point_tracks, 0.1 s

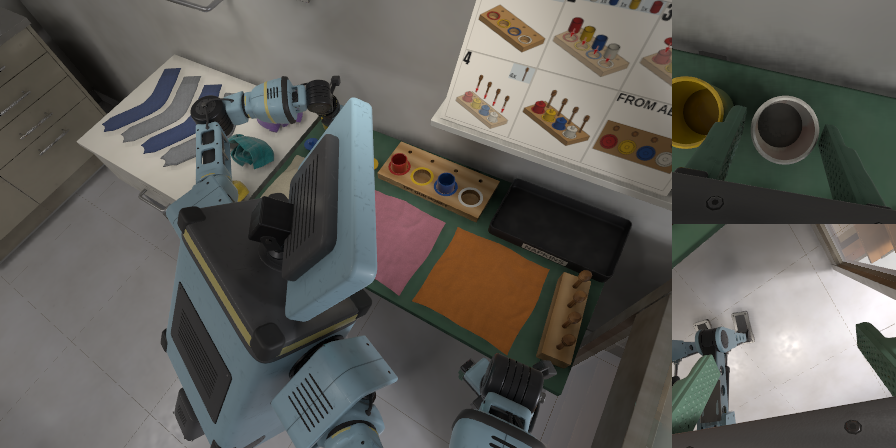R 291 342 779, 15 50 85, 58 66 -48, 110. L 28 -328 1318, 37 13 92, 82 42 -39, 59. Base. Camera 1813, -15 -50 -85
0: (498.6, 391.3, 0.676)
1: (461.5, 372.0, 0.810)
2: (512.9, 430.7, 0.747)
10: (329.5, 108.1, 1.207)
11: (353.7, 126.5, 1.302)
12: (333.6, 118.5, 1.333)
base: (0.000, 0.000, 0.000)

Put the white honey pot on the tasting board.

0: (498.6, 391.3, 0.676)
1: (461.5, 372.0, 0.810)
2: (512.9, 430.6, 0.747)
10: (329.5, 108.1, 1.207)
11: (353.0, 126.2, 1.303)
12: (334.2, 118.8, 1.332)
